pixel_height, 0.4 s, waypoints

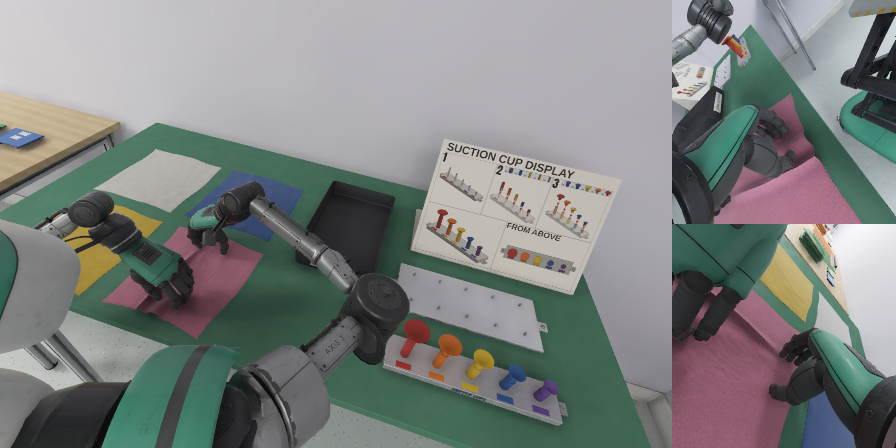R -236 601 550, 1 99 11, -95 -2 31, 46, tips 15 16 125, 21 77 126, 4 77 125, -12 77 121, -28 80 109. L -290 604 397, 1 100 0, -95 1 31, 30, tips 16 -31 122, 21 -76 125, 4 -75 124, -12 -74 122, -28 -75 110. Base. Camera 619, 8 67 74, 99 -11 0

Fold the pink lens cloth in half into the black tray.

R211246016500500500501t500501500i500500501m500500501r500500500l500500500 L164297013500500500517t499516503i500498501m500497501r500496500l500496500 B500500500
